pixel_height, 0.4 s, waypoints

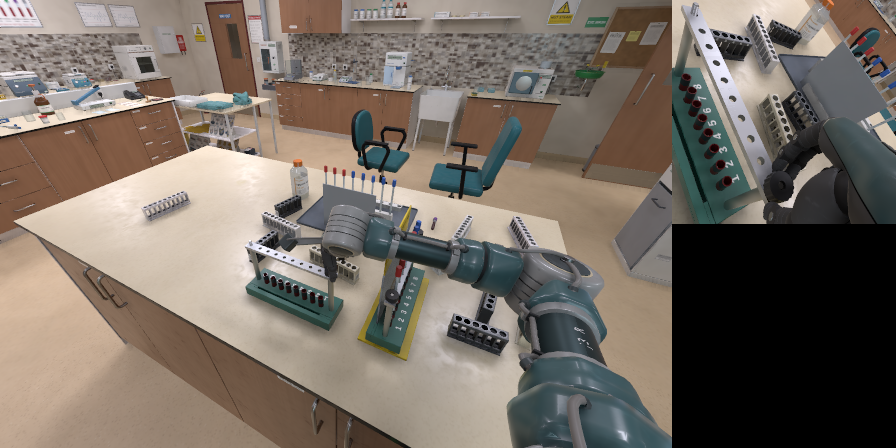R -13 473 465, 1 100 -1, -16 1 99, 28, tips 14 25 124, 23 68 125, 6 68 124, -10 42 56, -22 41 52. Base. Head -29 35. Camera 658, 0 58 81, 100 0 0

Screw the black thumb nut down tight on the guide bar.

R330269186500413501512t501494500i500506500m500507501r500499505l501497507 B500500500 E501499
